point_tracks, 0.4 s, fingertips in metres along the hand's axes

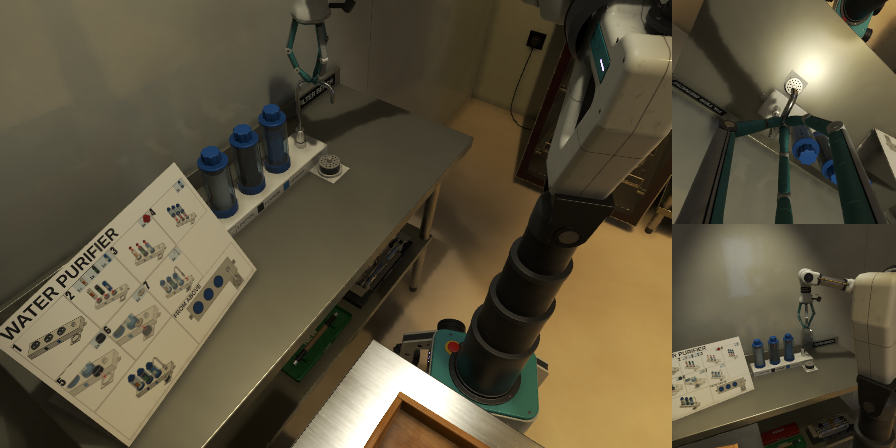R -54 -346 1147, 0 67 74, -48 65 -59, 5, tips 0 -9 200, 8 4 200, -8 5 199. Base. Camera 884, 0 -67 -74
0: (310.5, 27.5, 1.058)
1: (314.9, 74.1, 1.155)
2: (309.4, 79.2, 1.140)
3 thumb: (0.000, -0.009, 0.200)
4 index: (0.008, 0.004, 0.200)
5 middle: (-0.008, 0.005, 0.199)
base: (0.000, 0.000, 0.000)

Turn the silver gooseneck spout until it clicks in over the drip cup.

0: (308.6, 29.5, 1.057)
1: (313.8, 76.2, 1.153)
2: (307.1, 81.0, 1.139)
5 middle: (-0.009, 0.002, 0.199)
